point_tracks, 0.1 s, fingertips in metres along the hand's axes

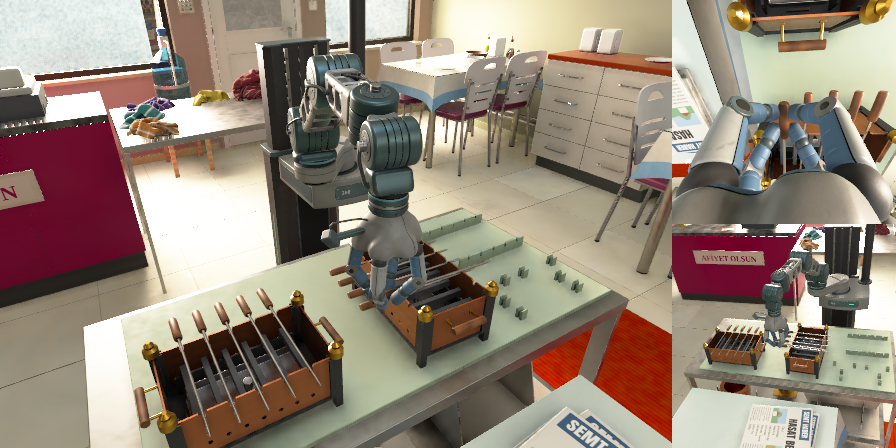R 82 116 733, 3 87 49, 33 -47 82, 19, tips 0 -19 156, 19 0 156, 0 19 157, -18 0 157. Base. Camera 623, -3 -87 -49
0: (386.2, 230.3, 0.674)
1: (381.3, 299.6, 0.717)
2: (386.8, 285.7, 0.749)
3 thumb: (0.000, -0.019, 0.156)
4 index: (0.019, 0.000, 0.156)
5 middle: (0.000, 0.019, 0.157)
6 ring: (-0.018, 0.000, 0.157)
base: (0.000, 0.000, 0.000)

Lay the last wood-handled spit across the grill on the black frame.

0: (386.6, 230.0, 0.675)
1: (382.7, 296.7, 0.724)
2: (386.2, 287.9, 0.744)
3 thumb: (0.000, -0.004, 0.148)
4 index: (-0.005, 0.000, 0.142)
5 middle: (0.000, -0.006, 0.142)
6 ring: (0.006, 0.000, 0.141)
